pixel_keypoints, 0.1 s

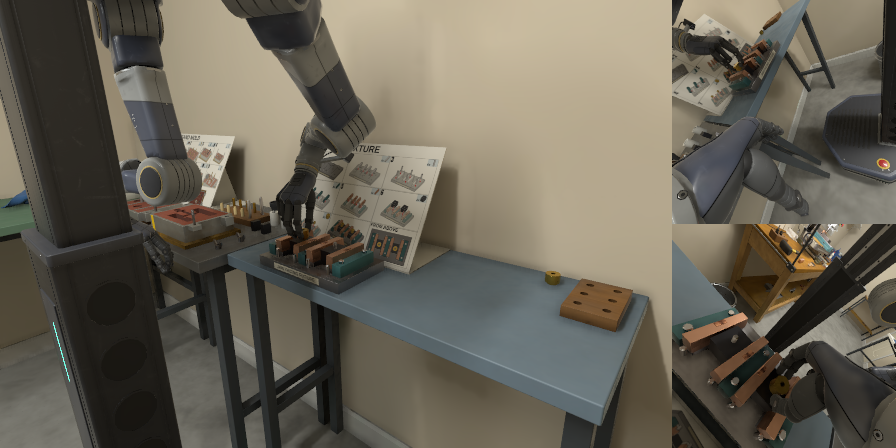R -81 15 978, 4 95 30, -45 28 -85, 30, tips 15 24 124, 24 70 125, 6 69 125, -10 41 66, -21 39 59. L -464 106 962, 4 95 30, -100 4 1, 96, tips 15 12 123, 21 -106 124, 4 -106 125, -13 -107 122, -28 -104 102. Base. Camera 1203, -4 -95 -30

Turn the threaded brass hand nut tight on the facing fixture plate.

R463435500470504497461512503t500501500i500500500m500500500r500500500l499500499 L296493500281566500329563500 B500500500
